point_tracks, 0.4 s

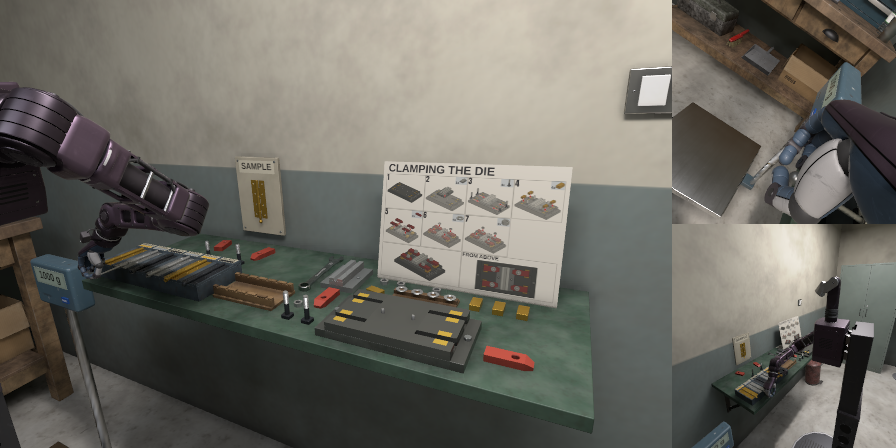R -635 144 1098, -4 99 13, -88 -10 47, 0, tips 15 31 91, 15 48 92, 5 36 62, -9 34 55, -18 33 50. Base. Camera 469, -5 -95 -29
0: (88.2, 232.7, 1.082)
1: (92.0, 279.1, 1.093)
2: (87.4, 277.8, 1.103)
3: (0.015, 0.031, 0.091)
4: (0.015, 0.048, 0.092)
5: (0.005, 0.036, 0.062)
6: (-0.009, 0.034, 0.055)
7: (-0.018, 0.033, 0.050)
base: (0.000, 0.000, 0.000)

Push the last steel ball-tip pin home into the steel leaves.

0: (95.2, 232.8, 1.098)
1: (98.8, 278.6, 1.108)
2: (94.1, 277.3, 1.118)
3: (0.015, 0.032, 0.091)
7: (-0.018, 0.033, 0.049)
